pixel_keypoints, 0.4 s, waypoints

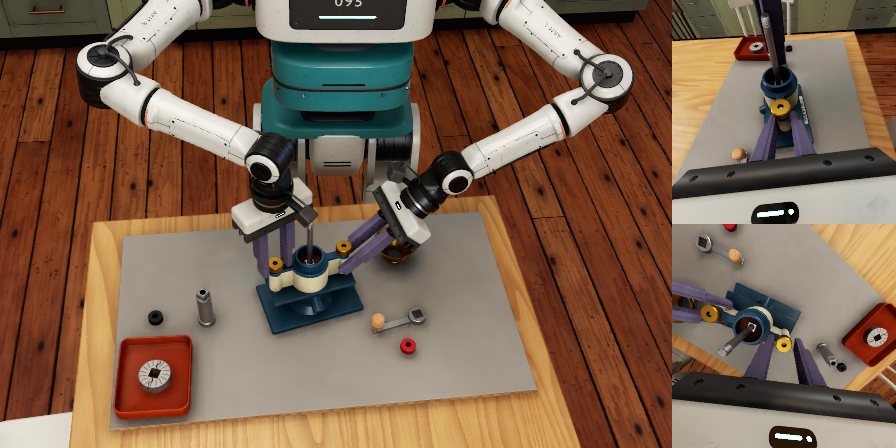R -108 70 1406, -3 66 75, -82 42 -40, 36. L 14 68 1471, -73 61 32, -33 -72 61, 22. Base. Camera 1254, 3 -66 -75

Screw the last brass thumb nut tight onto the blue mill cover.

R437490500442552496435563504 L555494500505548495509559504 B500500500
